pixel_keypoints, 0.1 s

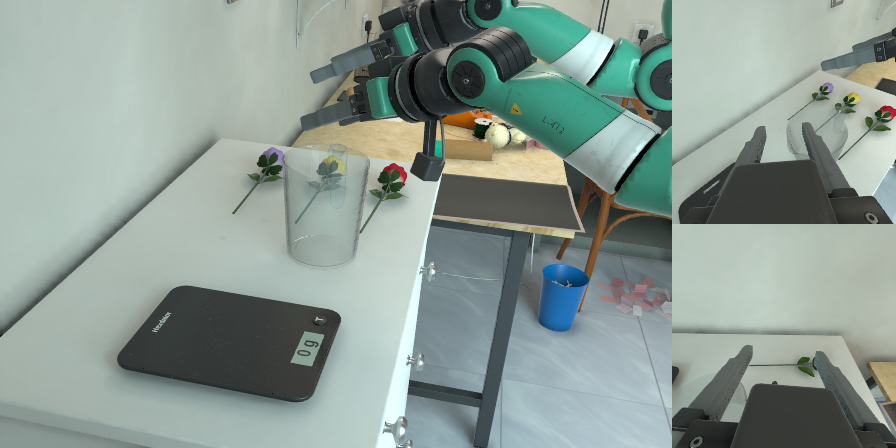R -8 -226 1014, -86 25 44, 32 -41 85, 80. L -8 -125 840, -61 8 79, 77 -18 62, 46. Camera 500, 5 -89 -45

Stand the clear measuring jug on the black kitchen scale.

R568221500482278500504255500 L583322561552357561509361575
